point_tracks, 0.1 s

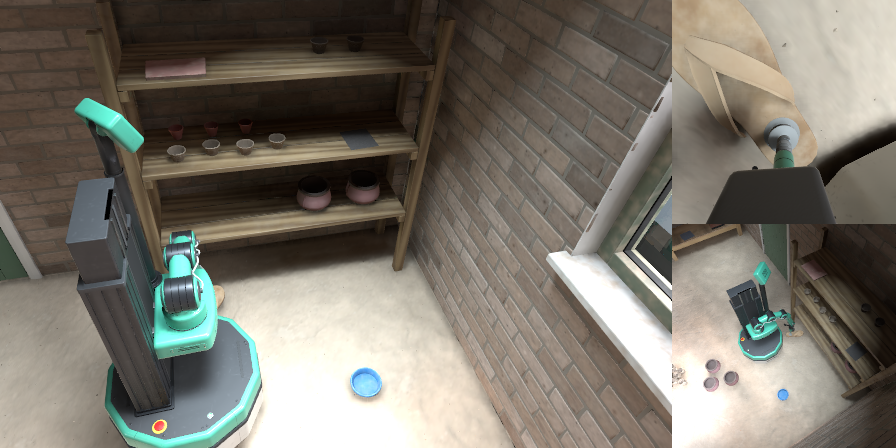R -599 430 2177, 3 80 60, 80 34 -50, 0. Camera 1847, 5 -74 -67
0: (200.7, 297.6, 2.105)
1: (204.5, 314.8, 2.182)
2: (207.4, 316.7, 2.172)

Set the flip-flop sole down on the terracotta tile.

0: (203.8, 291.4, 2.089)
1: (207.3, 309.0, 2.166)
2: (210.7, 310.5, 2.158)
